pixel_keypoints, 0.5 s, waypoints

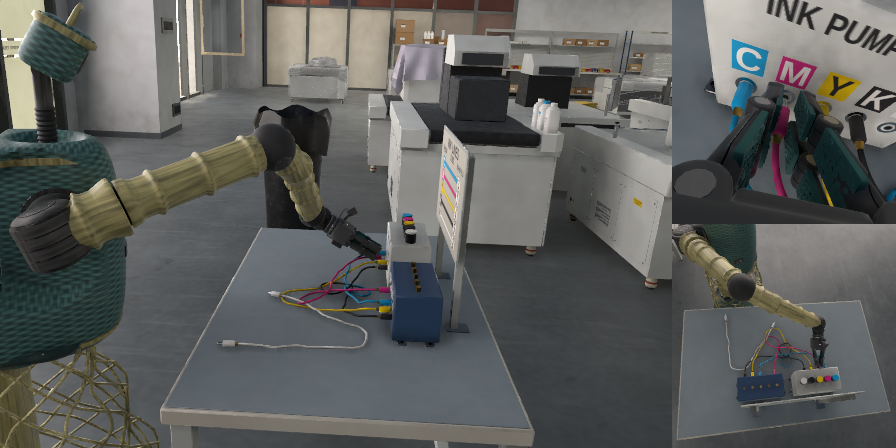R 120 85 1908, 85 52 12, -4 29 -96, 14. Base. Camera 726, 3 -95 -30

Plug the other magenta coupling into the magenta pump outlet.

R509510499540537496540541503 B500500500
